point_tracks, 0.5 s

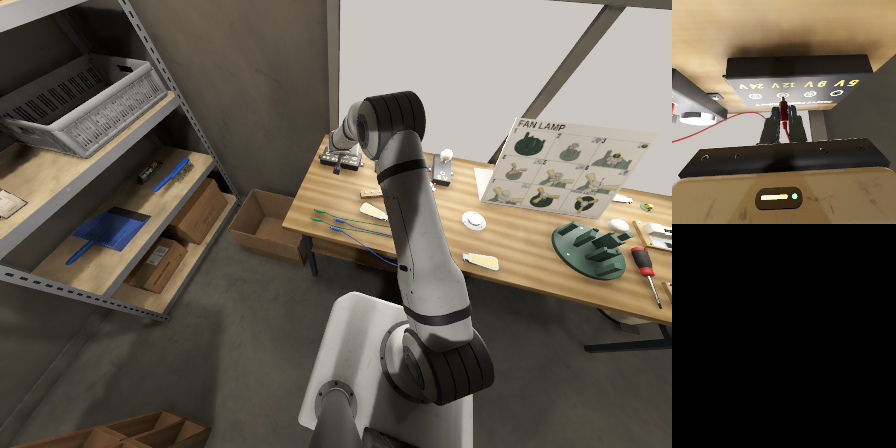R 41 -305 951, 13 -18 97, -98 -15 10, 11. Base. Camera 707, 0 -53 -85
0: (341.9, 146.5, 0.834)
1: (348.4, 151.1, 0.950)
2: (341.2, 150.2, 0.953)
base: (0.000, 0.000, 0.000)

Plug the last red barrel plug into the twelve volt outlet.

0: (341.8, 148.9, 0.844)
1: (347.0, 153.0, 0.960)
2: (342.3, 152.5, 0.962)
